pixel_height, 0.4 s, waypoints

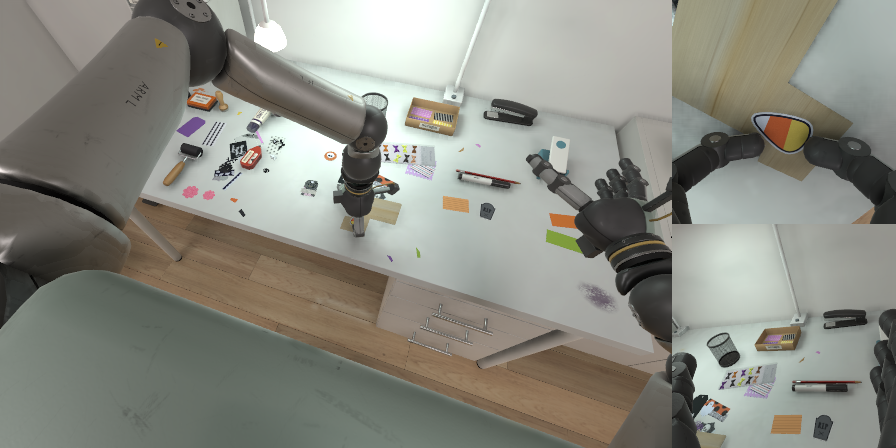R 389 381 337, 0 11 99, 98 20 -2, 126, tips 0 -75 145, 23 74 147, 0 74 147, -23 74 147. L 45 669 421, -1 100 4, 13 4 -99, 25, tips 0 22 129, 23 -103 129, 0 -21 130, -23 -102 129. Camera 671, 0 85 52, 100 0 0

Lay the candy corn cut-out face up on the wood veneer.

R576169289500500500500i500500500m500500500r500500500 L353220001499501500503t500503500i500500501m500498500r500500500
